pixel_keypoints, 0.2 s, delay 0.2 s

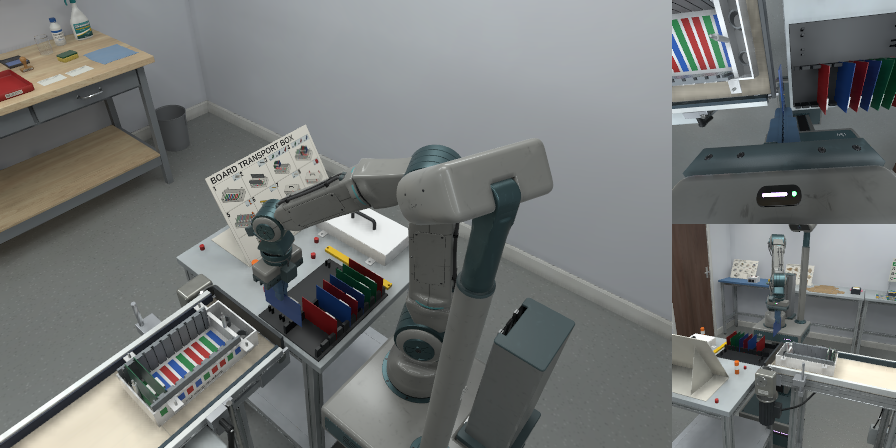R -128 163 1161, 0 76 65, 66 -49 57, 1. Base. Camera 1090, -1 -76 -65

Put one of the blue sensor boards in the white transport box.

R387562444393622449397616446 B500500500
